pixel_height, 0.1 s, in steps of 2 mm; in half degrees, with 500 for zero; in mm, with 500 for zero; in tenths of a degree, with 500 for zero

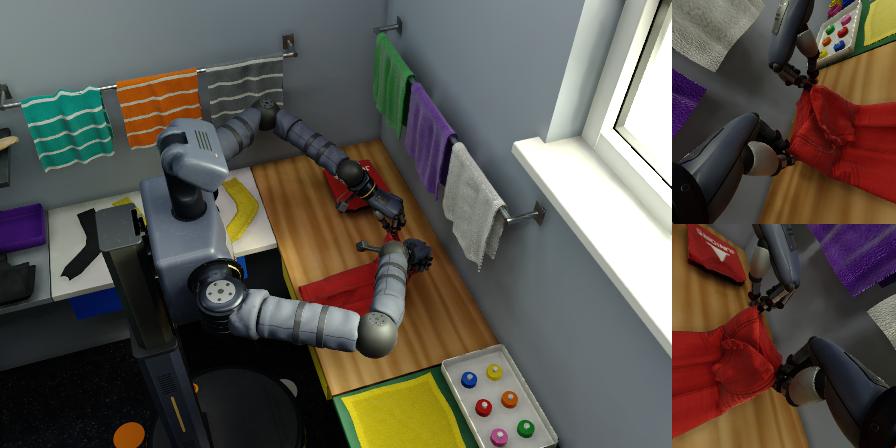R 202 1445 1206, 19 98 6, 43 -14 89, 0, tips 15 38 124, 21 51 126, 2 48 125, -12 47 122, -28 49 109. L 152 1443 1347, 19 98 6, -88 14 46, 0, tips 16 -40 125, 22 -55 127, 3 -53 126, -12 -47 122, -27 -48 109. Base. Camera 2397, 0 73 69, 100 1 0

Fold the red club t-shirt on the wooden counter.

R399266485501497495501t505538479i497476488m503489493l500500500 L378228486502503497500t505457475i497527487m502512493r500499500l500500500 B500500500
